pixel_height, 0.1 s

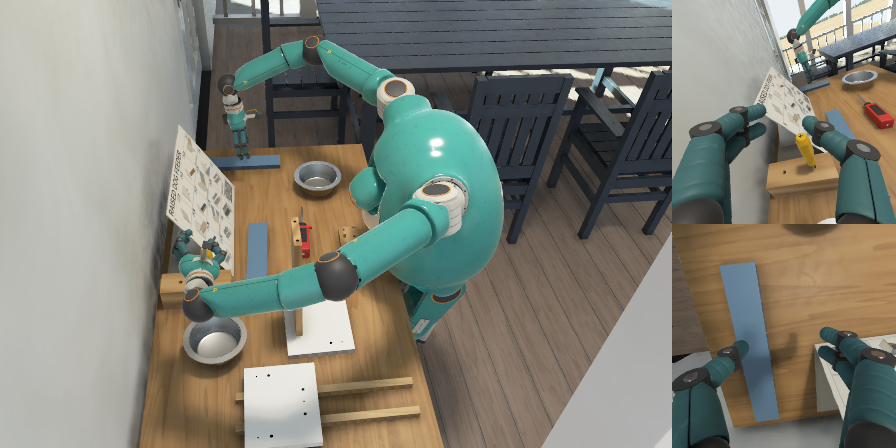R -270 1163 1613, 16 99 -4, 6 -5 -100, 78, tips 0 -48 145, 12 47 147, -12 47 147. L -294 985 980, -19 16 97, 91 39 12, 40, tips 0 29 145, 12 -27 146, -12 -28 146. Base. Camera 1283, 2 68 73, 100 -4 0

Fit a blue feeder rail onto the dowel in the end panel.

R233143114504495512500t500500501i500500500m500500500 L198240299500500500501t500500500i500500500m500500500 B500500500
